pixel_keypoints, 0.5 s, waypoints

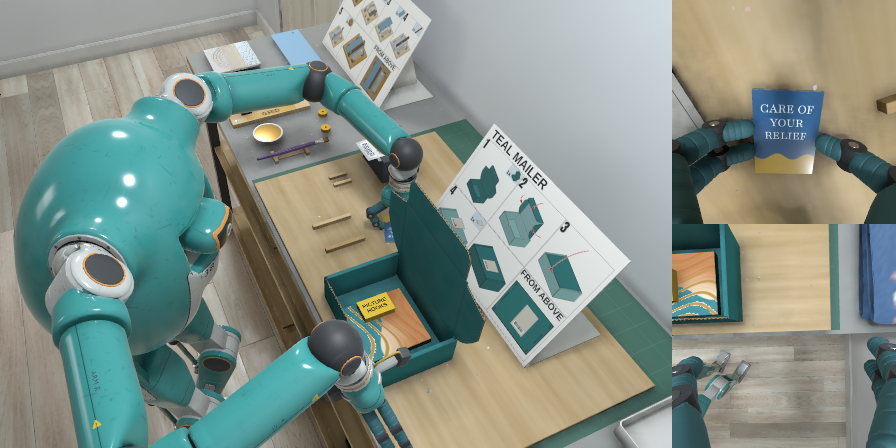R 63 286 952, 27 54 79, 41 68 -61, 126, tips 0 -86 139, 12 84 141, -12 85 140. L 146 10 1453, -1 67 74, -100 0 -1, 52, tips 0 36 132, 12 -33 132, -12 -33 132. Base. Camera 1091, 0 -68 -74

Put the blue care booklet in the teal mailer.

R520728500t500499499i500500500m500500500 L564452501547504501571505501t500496502i500504498m500504498 B500500500
